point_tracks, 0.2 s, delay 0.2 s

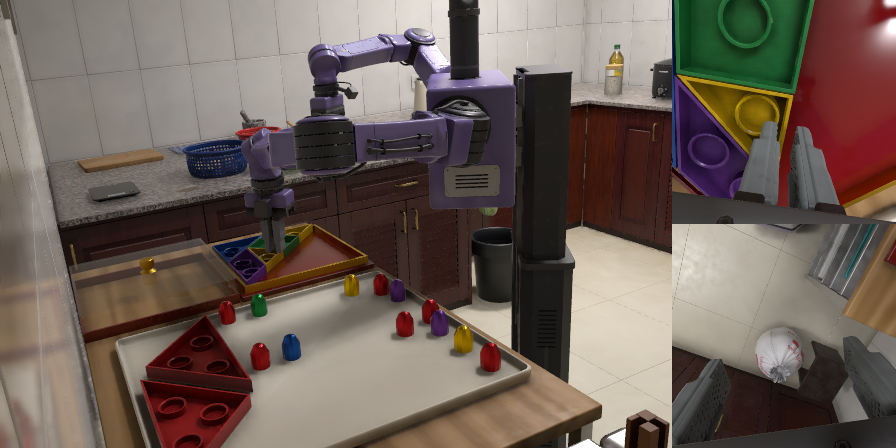R -15 -222 1674, 8 95 31, -51 30 -81, 94. L -132 47 1344, 8 95 31, 94 3 -34, 14. Base. Camera 502, -8 -95 -31
0: (325.8, 95.8, 1.638)
1: (340.1, 136.8, 1.720)
2: (318.3, 145.0, 1.628)
10: (267.7, 191.3, 1.307)
11: (281.3, 244.9, 1.339)
12: (267.1, 244.3, 1.350)
base: (0.000, 0.000, 0.000)

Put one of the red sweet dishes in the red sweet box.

0: (325.9, 95.8, 1.637)
1: (340.2, 136.7, 1.720)
2: (318.4, 145.0, 1.628)
10: (252.9, 187.0, 1.217)
11: (267.7, 244.8, 1.247)
12: (253.2, 243.7, 1.261)
